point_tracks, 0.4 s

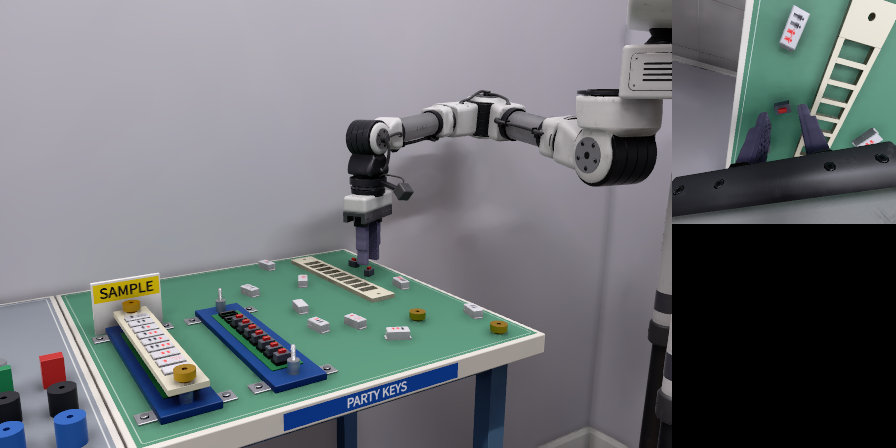R 62 61 1203, 1 98 21, -51 18 -84, 33. Base. Camera 1186, -1 -98 -22
0: (367.2, 192.5, 1.179)
1: (373.7, 251.6, 1.226)
2: (360.8, 257.9, 1.181)
base: (0.000, 0.000, 0.000)

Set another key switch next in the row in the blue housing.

0: (368.0, 198.5, 1.182)
1: (374.5, 257.2, 1.229)
2: (361.7, 263.6, 1.184)
